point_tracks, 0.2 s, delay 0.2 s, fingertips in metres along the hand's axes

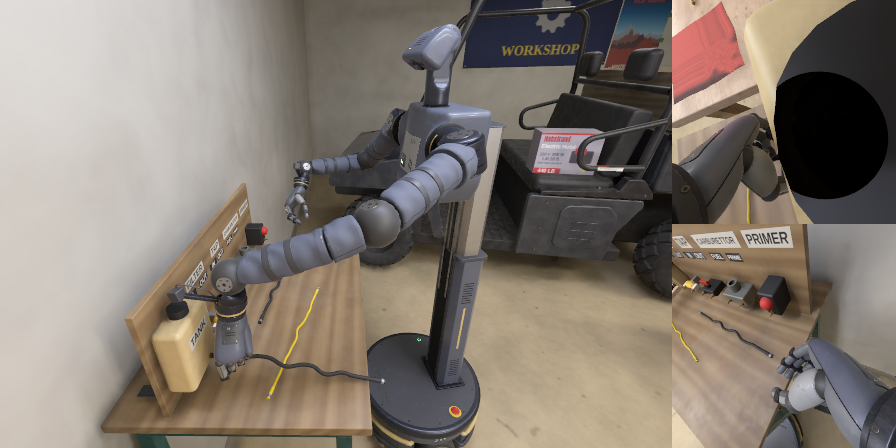R -138 -23 1304, 47 84 -27, -87 49 0, 21, tips 15 29 124, 21 65 125, 4 65 125, -12 65 122, -27 68 110. L -247 304 742, -19 58 79, -16 -82 56, 12, tips 17 -28 107, 18 -66 107, 6 -44 74, -10 -41 63, -22 -39 57. Base. Camera 655, -2 -90 -44
0: (287.8, 193.0, 1.337)
1: (305.1, 214.8, 1.304)
2: (296.2, 219.8, 1.304)
3 thumb: (0.015, 0.029, 0.124)
4 index: (0.021, 0.065, 0.125)
5 middle: (0.004, 0.065, 0.125)
6 ring: (-0.012, 0.065, 0.122)
7 little: (-0.027, 0.068, 0.110)
10: (222.4, 340.5, 0.646)
11: (227.3, 348.5, 0.751)
12: (226.9, 363.2, 0.733)
13 thumb: (0.017, -0.028, 0.107)
14 index: (0.018, -0.066, 0.107)
15 middle: (0.006, -0.044, 0.074)
16 ring: (-0.010, -0.041, 0.063)
17 little: (-0.022, -0.039, 0.057)
base: (0.000, 0.000, 0.000)

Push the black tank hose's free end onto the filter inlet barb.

0: (288.0, 193.0, 1.338)
1: (305.2, 214.7, 1.305)
2: (296.4, 219.7, 1.305)
3 thumb: (0.015, 0.029, 0.125)
4 index: (0.021, 0.065, 0.126)
5 middle: (0.004, 0.064, 0.125)
6 ring: (-0.012, 0.066, 0.122)
7 little: (-0.027, 0.067, 0.110)
10: (221.7, 339.9, 0.648)
11: (226.7, 348.2, 0.752)
12: (226.3, 362.5, 0.734)
13 thumb: (0.017, -0.028, 0.106)
14 index: (0.017, -0.066, 0.107)
16 ring: (-0.010, -0.041, 0.066)
17 little: (-0.021, -0.039, 0.060)
